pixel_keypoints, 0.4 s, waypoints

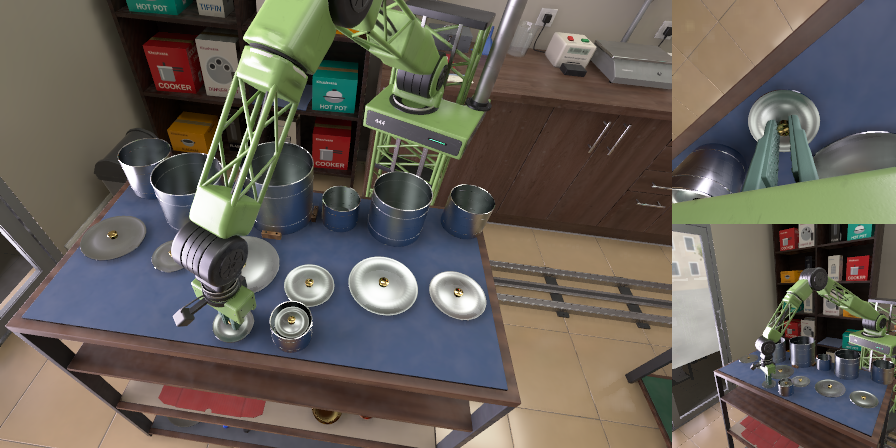R -216 210 743, -6 69 72, -86 -40 31, 14. Base. Camera 1610, 6 -69 -72

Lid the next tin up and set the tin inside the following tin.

R387573437402629447393621441 B500500500
